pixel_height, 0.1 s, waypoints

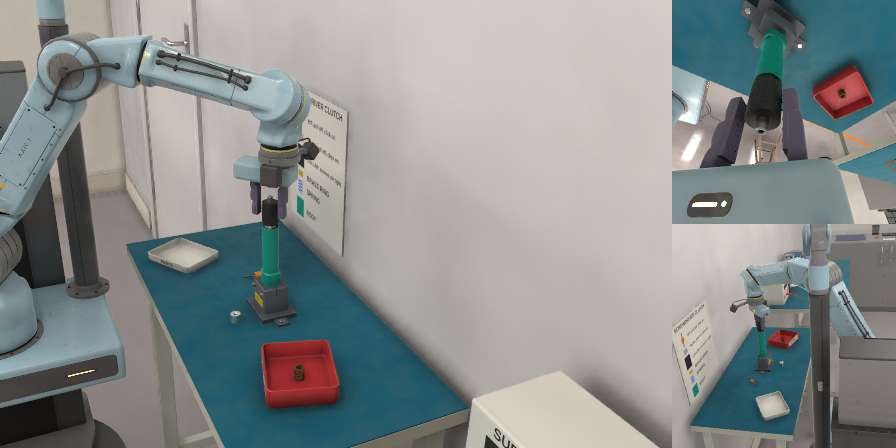R -84 467 1086, -1 100 1, 94 1 -34, 37. Base. Camera 669, 1 41 91, 100 -3 0

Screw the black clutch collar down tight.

R278207202501398500500 B501500500
